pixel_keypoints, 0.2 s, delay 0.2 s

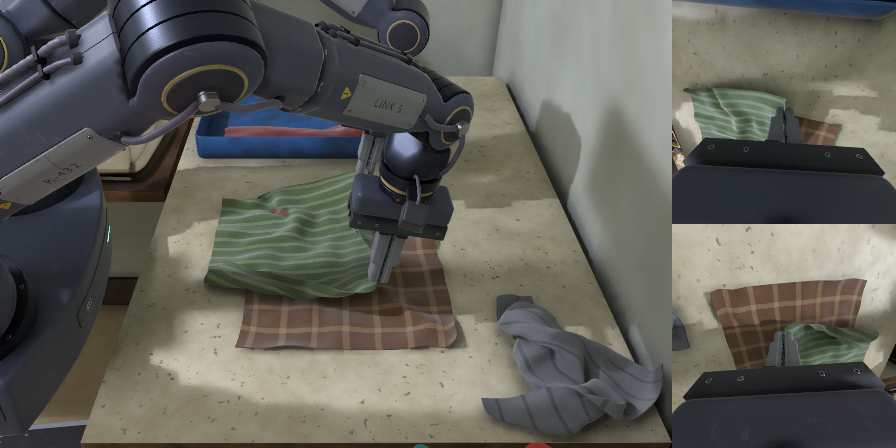R 53 57 846, -20 79 58, -98 -14 -15, 2. L 45 -86 1050, -20 79 58, 98 14 15, 3. Base. Camera 611, 0 -81 -59

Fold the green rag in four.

R576471515561589514541586514 L559339518548442517530437517
